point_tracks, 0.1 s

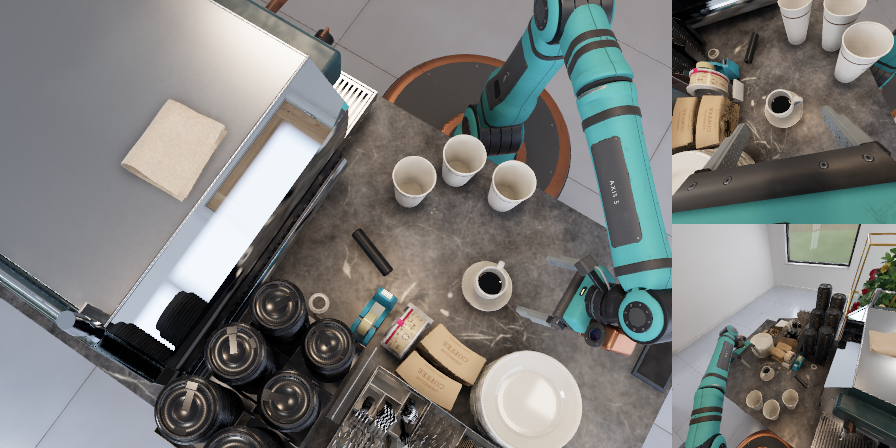R 368 113 1225, -54 -12 83, 56 -79 25, 102. Camera 1360, 0 -29 -96
0: (595.7, 299.7, 1.125)
1: (522.1, 313.2, 1.210)
2: (554.5, 258.3, 1.240)

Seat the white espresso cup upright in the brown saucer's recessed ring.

done
